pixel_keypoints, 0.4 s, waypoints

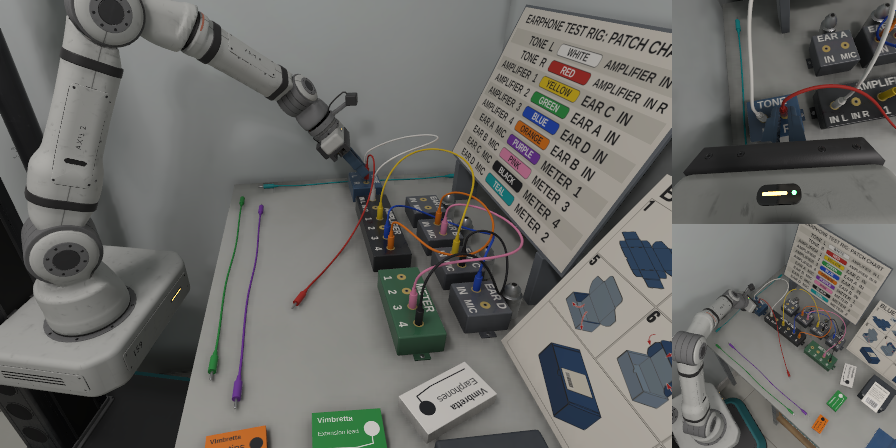R 62 -127 976, 65 65 39, -1 52 -86, 10. Camera 1281, -1 -85 -53

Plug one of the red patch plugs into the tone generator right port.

R492366504525420500526425509
